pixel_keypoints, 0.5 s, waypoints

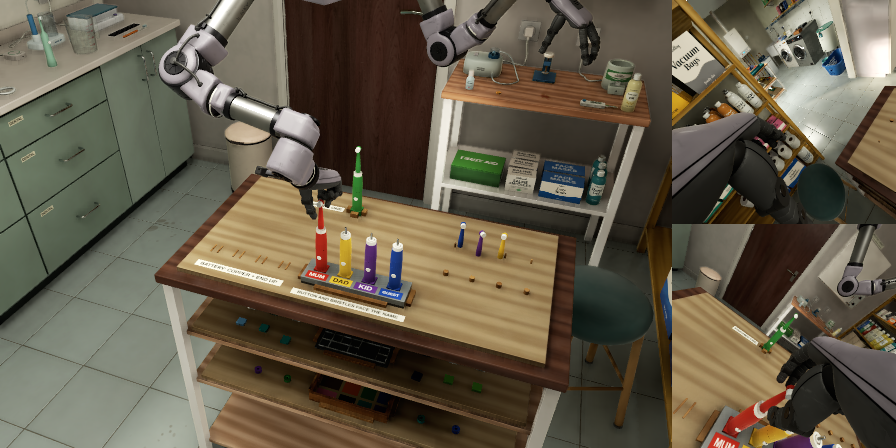R -40 -38 1326, 10 77 63, 44 -60 67, 32, tips 15 23 124, 23 70 125, 5 71 125, -11 40 66, -27 38 59. L 573 -424 1450, 0 82 58, -75 -38 54, 96, tips 15 12 123, 26 -105 124, 5 -106 125, -16 -106 122, -40 -102 103. Base. Camera 953, 0 -82 -58

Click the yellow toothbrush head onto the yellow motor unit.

R489375475490452477500436474t500501500i500500501m500499500r500500500l500500500 L738172500 B500500500
